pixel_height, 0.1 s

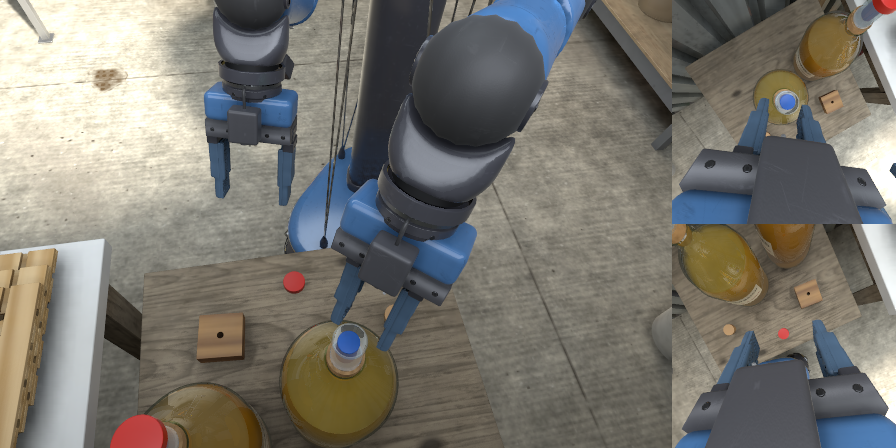R -82 445 305, -5 89 -44, -99 0 11, 68. L 46 378 119, -21 90 -38, -87 0 50, 37. Base. Camera 818, 4 87 50, 100 -5 0

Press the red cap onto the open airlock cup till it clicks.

R262206324500498500500 L404296444500496500500 B500500500
